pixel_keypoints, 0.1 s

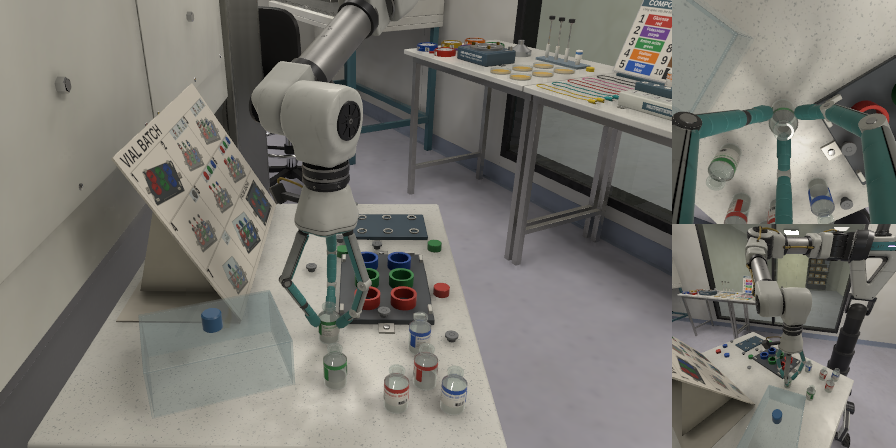R -10 130 850, 1 89 45, 91 -20 37, 26, tips 0 -20 199, 17 9 200, -16 9 200. Base. Camera 536, -1 -89 -45

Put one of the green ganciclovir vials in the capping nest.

R492505494484620498502613491t500510497i487493495m512493495 B500500500
